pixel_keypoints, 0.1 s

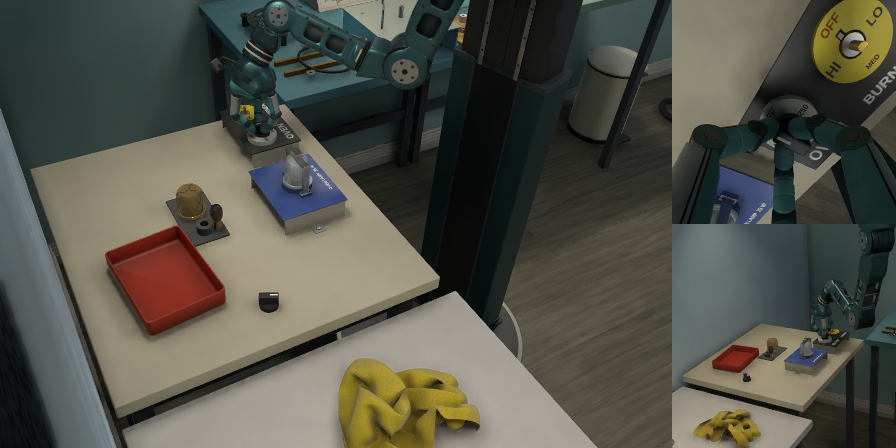R -168 -213 1456, 0 73 69, 85 -36 38, 12, tips 0 -14 151, 12 7 151, -13 8 151. Base. Camera 896, 4 -74 -67

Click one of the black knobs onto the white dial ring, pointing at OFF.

R417278500414355500429347501t500498500i501501500m499501500
